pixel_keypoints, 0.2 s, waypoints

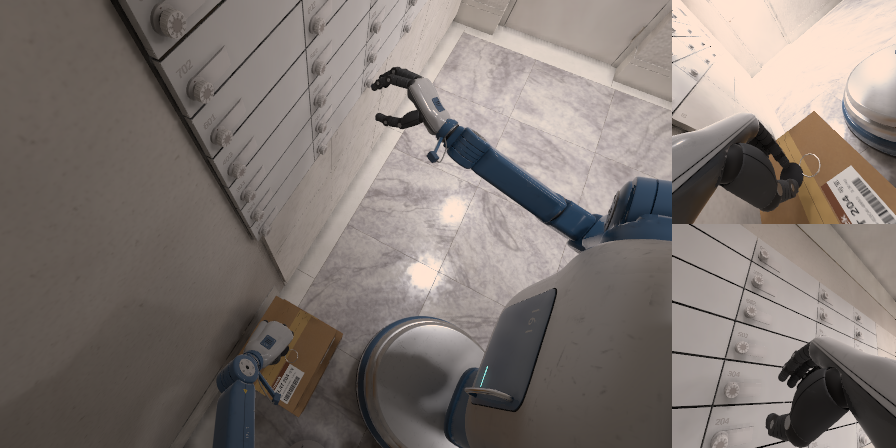R 125 -344 981, -76 -19 62, -12 -89 -43, 60, tips 21 26 176, 30 107 178, 5 107 178, -18 108 173, -39 111 155. L -181 410 1159, -5 43 90, -52 76 -39, 12, tips 21 -42 177, 22 -88 178, 9 -64 89, -14 -61 79, -31 -59 72. Camera 1823, 1 -40 -92

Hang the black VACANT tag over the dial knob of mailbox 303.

R581315501544336499542296502t500500500i500500500m500500500l500500500 L443665484442680483447673480t502473491i504525491m500500500r500500499l501500501
